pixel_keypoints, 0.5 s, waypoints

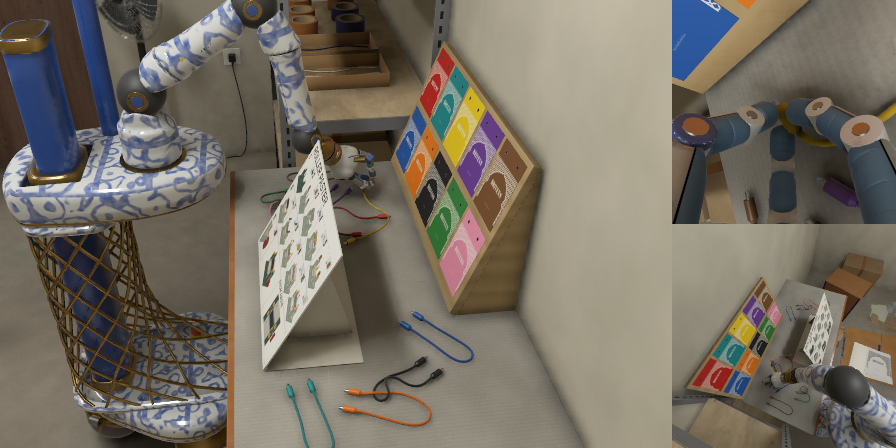R 85 -122 1786, 62 32 72, -56 82 11, 9, tips 0 -13 146, 11 4 148, -11 5 148. Base. Camera 963, -1 -82 -57

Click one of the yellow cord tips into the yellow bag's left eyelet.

R503403499533424500529434499t500500500i488498496m512497495 B500500500
